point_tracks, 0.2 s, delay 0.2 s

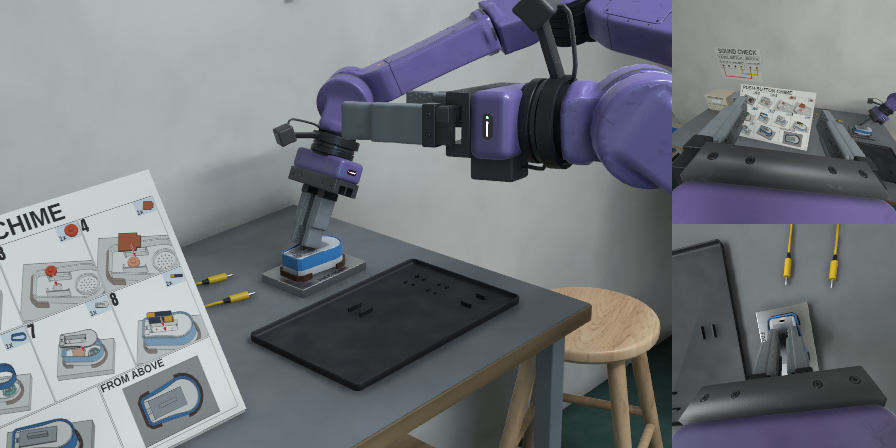R -43 19 1612, -29 96 4, -70 -24 67, 13. L 44 -89 907, -85 -9 53, 53 -18 83, 94. Base. Camera 684, -4 -93 -37
0: (329.5, 156.4, 1.607)
1: (313.3, 239.2, 1.601)
2: (297.6, 233.5, 1.624)
10: (528.6, 119.5, 0.844)
11: (422.7, 106.8, 0.954)
12: (353.2, 120.2, 0.860)
base: (0.000, 0.000, 0.000)

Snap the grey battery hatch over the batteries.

0: (329.0, 151.7, 1.605)
1: (313.2, 234.7, 1.599)
2: (297.2, 229.1, 1.621)
10: (526.7, 118.9, 0.845)
11: (421.2, 106.4, 0.955)
12: (351.6, 119.8, 0.861)
